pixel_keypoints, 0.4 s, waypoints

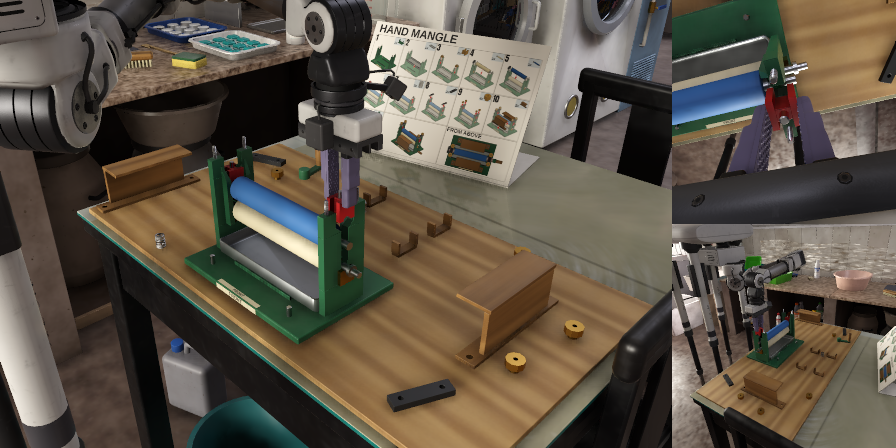R 6 -41 883, 2 88 47, 68 33 -65, 24. Base. Camera 609, 0 -87 -49

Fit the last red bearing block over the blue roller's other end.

R502335504499458496509465513 B500500500
